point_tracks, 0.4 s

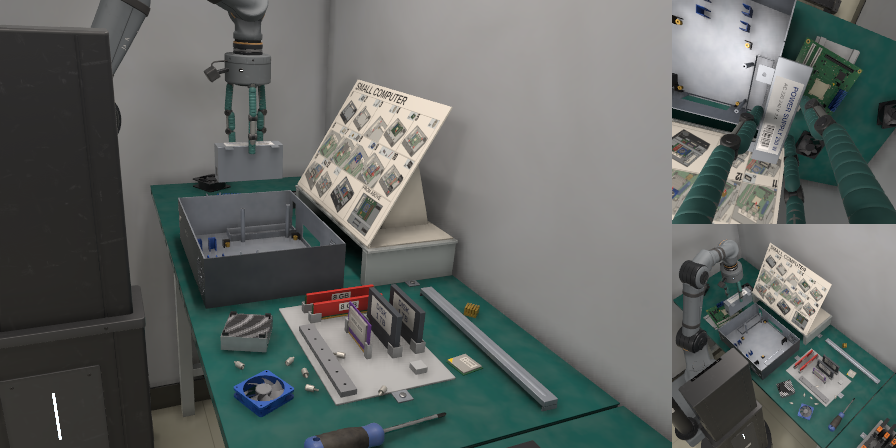R -202 -184 1274, -6 93 37, -99 -10 11, 58. Base. Camera 491, 5 -93 -35
0: (247.0, 89.5, 1.230)
1: (263.6, 144.3, 1.269)
2: (230.6, 141.3, 1.278)
base: (0.000, 0.000, 0.000)

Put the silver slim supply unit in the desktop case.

0: (258.4, 97.9, 1.192)
1: (271.4, 153.6, 1.232)
2: (245.1, 151.3, 1.239)
